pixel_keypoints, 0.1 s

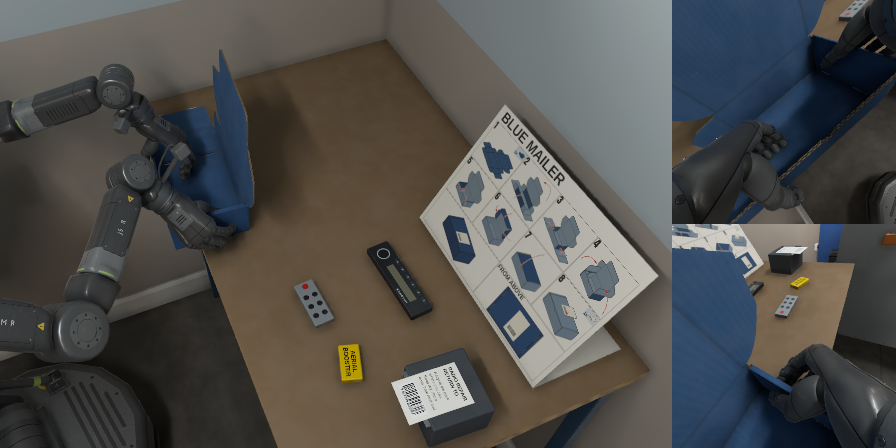R -224 2 1334, 43 8 90, 53 78 -33, 9, tips 22 33 123, 21 57 125, 5 56 125, -13 55 122, -28 52 110. L -372 -112 1440, -19 75 63, -97 -5 -24, 61, tips 15 -6 124, 21 -84 125, 4 -81 124, -12 -78 121, -27 -82 110. Base. Camera 1941, 0 -62 -78

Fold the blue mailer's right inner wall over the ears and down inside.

R354486498388488497393500498t500501500i500499500m500500499r500500500l500501500 L334362510309428506350433509t500498501i500497500m500497501r500497501l500500500 B500500500
